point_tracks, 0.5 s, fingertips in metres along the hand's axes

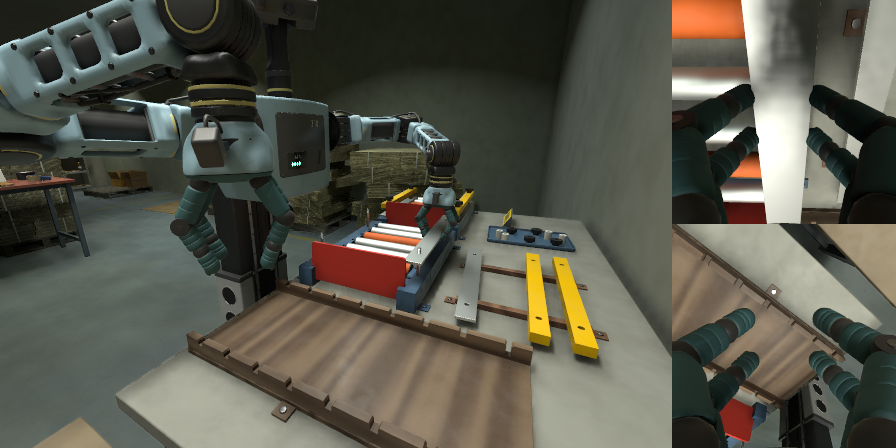R -101 30 326, 3 96 28, -99 7 -14, 39, tips 19 -28 131, 19 28 131, -19 28 131, -19 -28 131. L 285 24 862, 1 95 30, 86 15 -49, 34, tips 19 24 130, 19 -27 131, -19 -26 131, -19 24 131. Base. Camera 379, -3 -96 -28
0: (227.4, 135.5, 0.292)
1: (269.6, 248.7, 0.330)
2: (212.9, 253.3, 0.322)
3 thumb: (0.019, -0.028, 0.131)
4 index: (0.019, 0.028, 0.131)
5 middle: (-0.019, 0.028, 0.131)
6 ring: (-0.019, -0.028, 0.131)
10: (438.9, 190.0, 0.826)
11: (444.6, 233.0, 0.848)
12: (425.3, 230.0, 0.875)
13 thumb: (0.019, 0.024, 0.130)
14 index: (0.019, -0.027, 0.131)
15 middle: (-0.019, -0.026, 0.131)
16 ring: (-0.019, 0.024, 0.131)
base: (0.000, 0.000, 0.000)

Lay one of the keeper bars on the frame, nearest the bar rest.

0: (227.8, 135.7, 0.292)
1: (269.9, 249.0, 0.330)
2: (213.4, 253.6, 0.322)
10: (441.4, 207.8, 0.834)
11: (440.8, 249.1, 0.866)
12: (426.9, 245.4, 0.885)
13 thumb: (0.019, 0.018, 0.129)
14 index: (0.019, -0.017, 0.129)
15 middle: (-0.019, -0.016, 0.129)
16 ring: (-0.019, 0.015, 0.129)
